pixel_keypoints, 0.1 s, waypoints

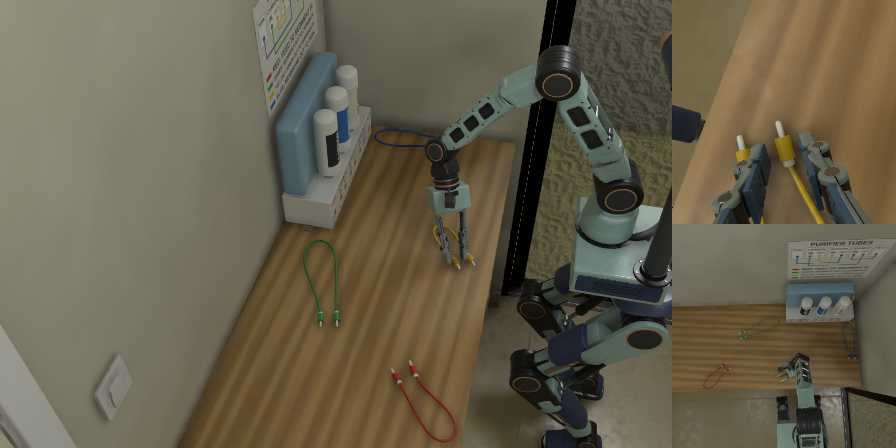R 309 75 1930, 16 93 32, -97 21 -13, 30. Base. Camera 1472, -6 -70 -71

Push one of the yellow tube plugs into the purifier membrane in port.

R611480505625541503607548503 B501500500
